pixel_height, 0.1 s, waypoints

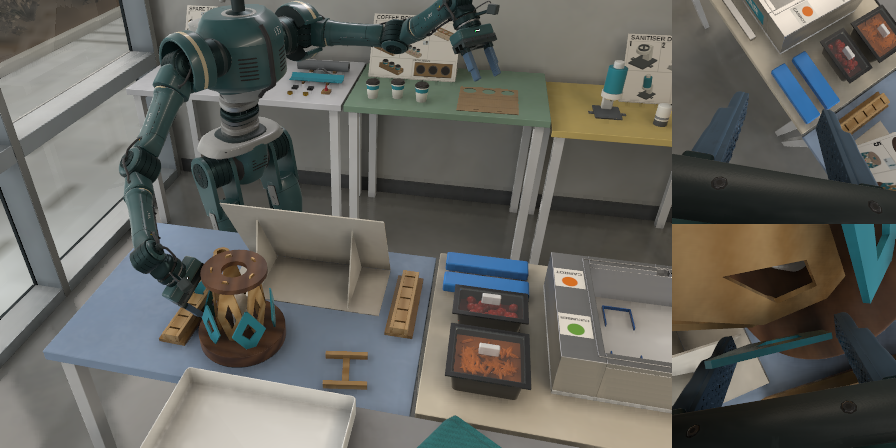R -318 970 1117, 60 78 17, -46 51 -73, 80. L 377 542 1493, 33 77 -55, -85 -1 -52, 58. Base. Camera 1055, -1 56 83, 100 2 0

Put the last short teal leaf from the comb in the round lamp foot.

R212299088500501500500 L485072514501500500500 B500500500
